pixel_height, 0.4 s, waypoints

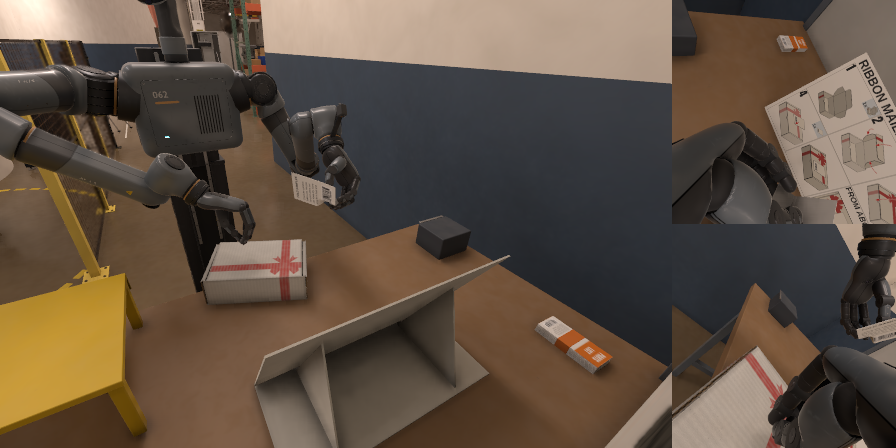R -231 423 663, 24 95 -19, 95 -19 24, 0, tips 15 43 121, 24 52 125, 6 52 125, -13 51 121. L 2 293 641, -33 36 -87, -76 -65 3, 13, tips 17 -32 123, 25 -61 124, 6 -63 124, -14 -63 121. Base. Camera 563, 1 50 87, 100 -2 0

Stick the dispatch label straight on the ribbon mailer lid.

R241236140t501500500i500498499m500499499r500500500 L334195269500500500496t500496499i500501500m500501500r500500500 B500500500
